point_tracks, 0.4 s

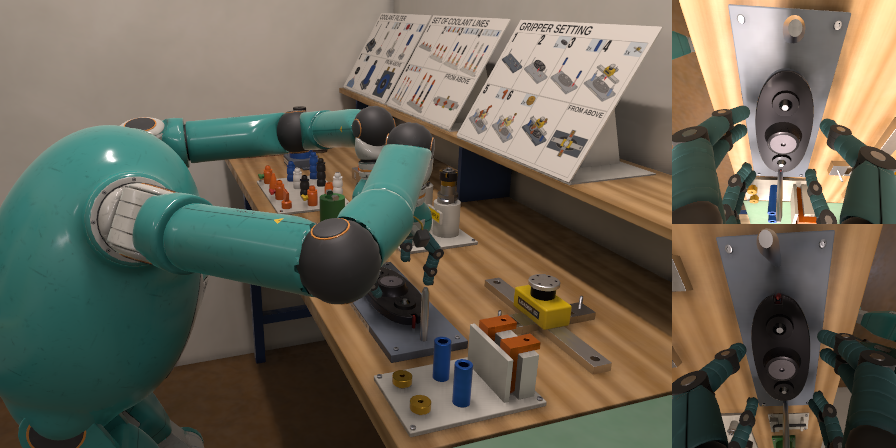R 106 96 998, -1 90 43, -95 12 -28, 81, tips 0 -51 145, 12 44 147, -12 49 146. L 80 61 1090, 6 97 21, 95 -12 27, 80, tips 0 49 146, 12 -45 147, -12 -50 147. Base. Camera 1417, -1 -94 -35
0: (403.8, 215.1, 0.946)
1: (426.9, 276.4, 1.012)
2: (370.7, 285.3, 0.984)
3: (0.000, -0.051, 0.145)
4: (0.012, 0.044, 0.147)
5: (-0.012, 0.049, 0.146)
10: (375.9, 191.2, 1.064)
11: (404.4, 252.9, 1.104)
12: (352.8, 260.4, 1.076)
13: (0.000, 0.049, 0.146)
14: (0.012, -0.045, 0.147)
15: (-0.012, -0.050, 0.147)
base: (0.000, 0.000, 0.000)

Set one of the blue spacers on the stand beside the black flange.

0: (399.4, 196.4, 0.933)
1: (426.7, 259.3, 1.000)
2: (362.1, 268.9, 0.968)
3: (0.000, -0.057, 0.145)
4: (0.012, 0.055, 0.147)
5: (-0.012, 0.054, 0.147)
10: (371.3, 174.7, 1.051)
11: (403.9, 237.3, 1.092)
12: (344.1, 245.4, 1.061)
13: (0.000, 0.057, 0.146)
14: (0.012, -0.054, 0.147)
15: (-0.012, -0.055, 0.147)
